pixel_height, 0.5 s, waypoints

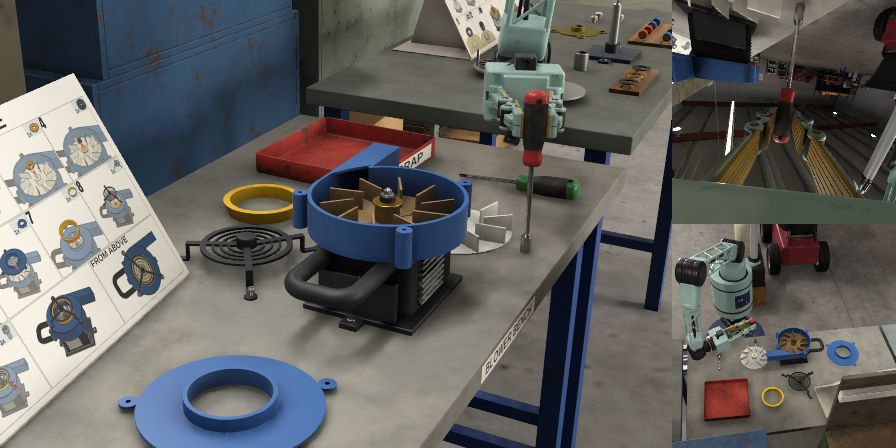R 274 421 1313, -10 -8 -99, 100 0 -10, 32. Base. Camera 603, 0 40 92, 100 0 0

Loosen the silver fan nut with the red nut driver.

R532123180530500497468 B500500500
